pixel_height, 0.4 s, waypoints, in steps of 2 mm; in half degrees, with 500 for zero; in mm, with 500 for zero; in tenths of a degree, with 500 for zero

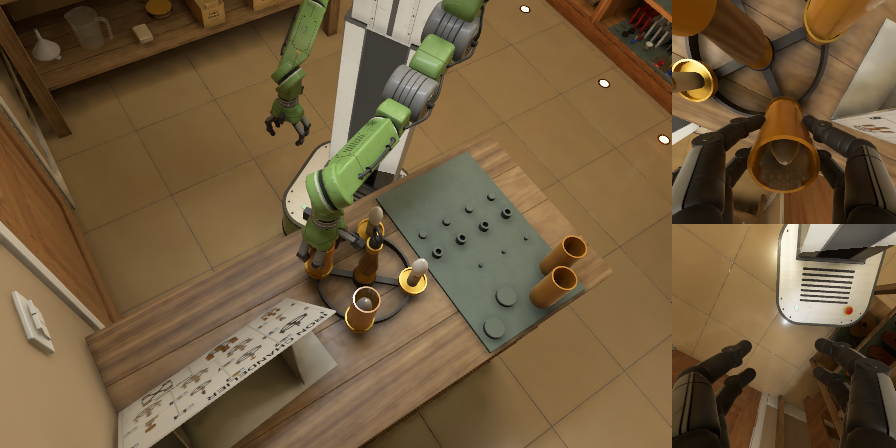R -42 1327 1037, 0 100 0, 92 0 -39, 70, tips 18 -43 147, 18 43 147, -18 43 147, -18 -43 147. L 53 1053 504, 0 100 0, -54 0 -84, 39, tips 19 27 146, 18 -28 146, -18 -28 146, -18 27 146. Base. Camera 2029, 7 88 48, 100 -8 0

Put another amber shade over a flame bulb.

R287132351500500500501t500500500i500500500m500500500r500500500 L320249488500500500506t500503500i500497500m500497500r500504500 B500500500
